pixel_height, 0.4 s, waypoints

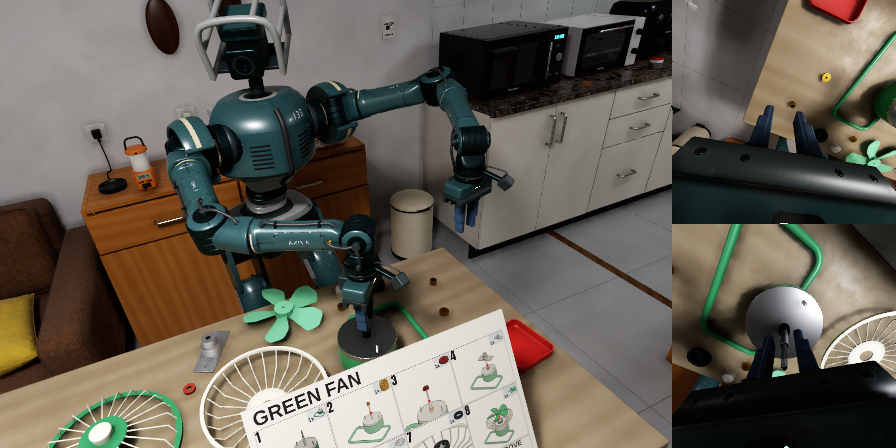R 6 642 669, 1 100 0, -37 0 -93, 27. L 259 563 883, 0 100 0, -81 0 -58, 29. Base. Camera 759, -4 52 85, 100 9 0

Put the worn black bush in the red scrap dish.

R365327092 L464223196 B500500500
